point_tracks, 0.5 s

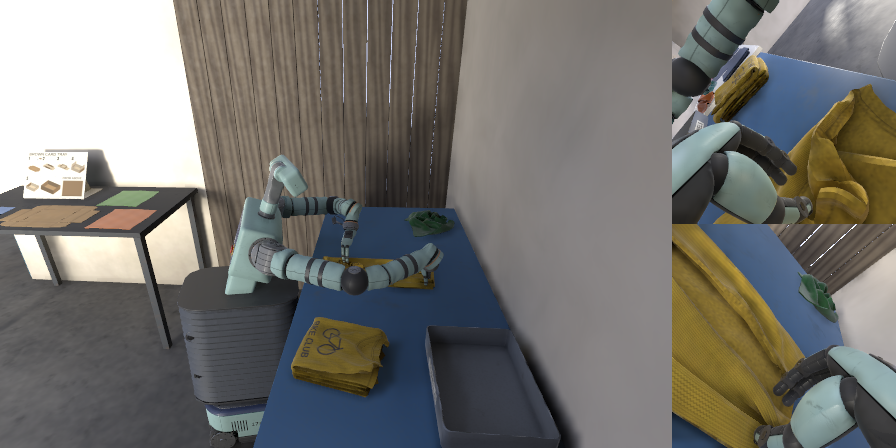R 348 214 1482, 9 87 49, 25 -50 83, 31, tips 13 18 104, 18 61 105, 3 61 105. L 41 139 1569, 2 93 37, 15 -37 92, 23, tips 13 -22 104, 18 -57 105, 3 -57 105. Base. Camera 848, -2 -91 -42
0: (426.0, 252.7, 1.423)
1: (425.0, 282.6, 1.461)
2: (425.7, 274.5, 1.503)
3: (0.013, 0.018, 0.104)
4: (0.018, 0.061, 0.105)
5: (0.003, 0.061, 0.105)
10: (345.0, 229.9, 1.525)
11: (345.8, 254.8, 1.588)
12: (344.5, 259.5, 1.549)
13: (0.013, -0.022, 0.104)
14: (0.018, -0.057, 0.105)
15: (0.003, -0.057, 0.105)
base: (0.000, 0.000, 0.000)

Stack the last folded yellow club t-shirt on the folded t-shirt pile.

0: (425.3, 246.7, 1.464)
1: (424.4, 275.9, 1.503)
2: (425.1, 268.1, 1.545)
3: (0.013, 0.017, 0.104)
5: (0.004, 0.061, 0.105)
10: (342.4, 231.0, 1.495)
11: (343.5, 255.6, 1.562)
12: (342.1, 260.8, 1.523)
13: (0.013, -0.021, 0.104)
15: (0.003, -0.058, 0.105)
base: (0.000, 0.000, -0.001)
